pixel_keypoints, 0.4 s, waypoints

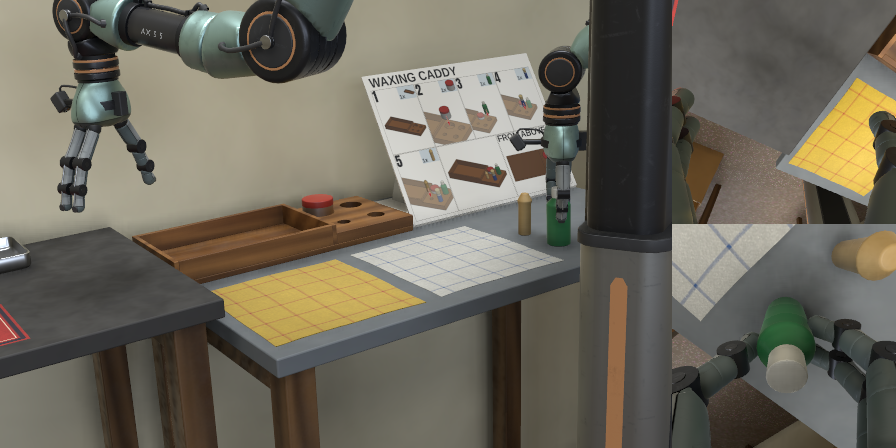R 376 -25 1575, 5 96 29, 14 -29 95, 31, tips 0 -24 145, 12 25 146, -12 23 146. L -308 -51 1289, 6 96 28, 51 -27 82, 126, tips 0 75 145, 12 -74 147, -12 -74 147. Base. Camera 510, -5 -96 -29

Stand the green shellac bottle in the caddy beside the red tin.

R713346490715457494712448485t500519493i500483495m500487496 L266314500312425500237463500 B500500500
